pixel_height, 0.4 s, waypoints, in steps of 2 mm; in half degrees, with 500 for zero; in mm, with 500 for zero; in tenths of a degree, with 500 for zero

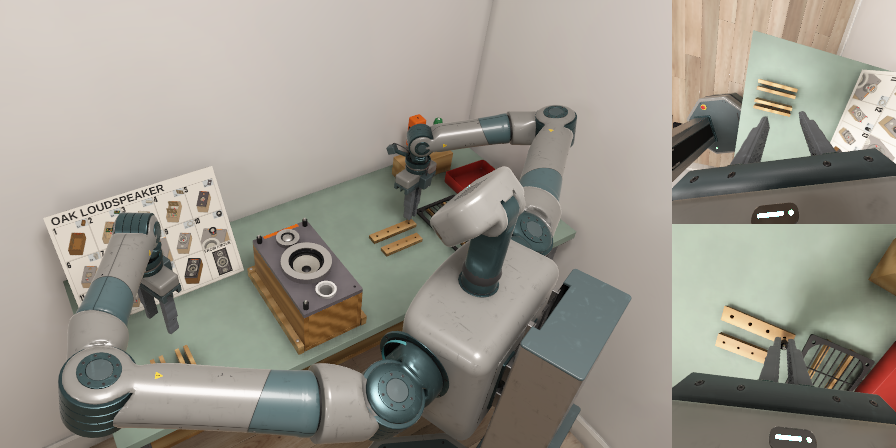R 243 1136 1289, 0 100 0, 70 0 71, 12. L -354 1002 781, 0 100 0, -80 0 60, 56. Base. Camera 1990, 1 68 74, 100 -2 0

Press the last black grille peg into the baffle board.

R395222465500500500488 L161318494 B500500500
